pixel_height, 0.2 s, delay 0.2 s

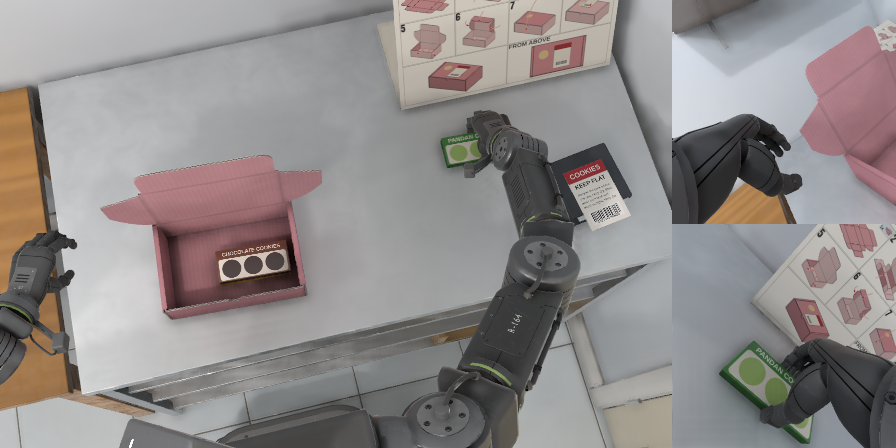R 266 1385 577, 0 100 0, -23 0 97, 52, tips 13 5 105, 17 70 105, 3 70 105, -10 70 102, -23 67 92. L -411 1188 304, 22 89 41, -2 42 -91, 32, tips 12 -17 105, 18 -61 105, 3 -62 105, -10 -62 102, -23 -64 92. Base. Camera 1402, 0 96 29, 100 0 0

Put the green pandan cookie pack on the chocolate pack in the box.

R479139038500500500485t501513500i500493499m500496499r500499500l500500500 L063255235500500500501t500500500i500500500m500500500r500500500l500500500 B500500500
